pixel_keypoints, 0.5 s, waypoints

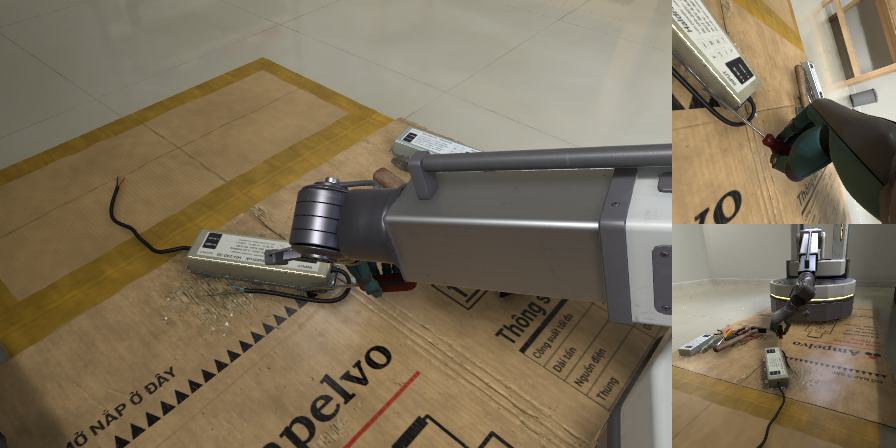R 60 80 763, 32 75 57, 19 -64 74, 16, tips 15 31 122, 21 62 123, 3 62 123, -13 60 119, -27 60 108. Camera 655, 0 -73 -68

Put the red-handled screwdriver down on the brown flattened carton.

R496473500534576495535560481t503524490i500488497m501496499r500497499l500501500
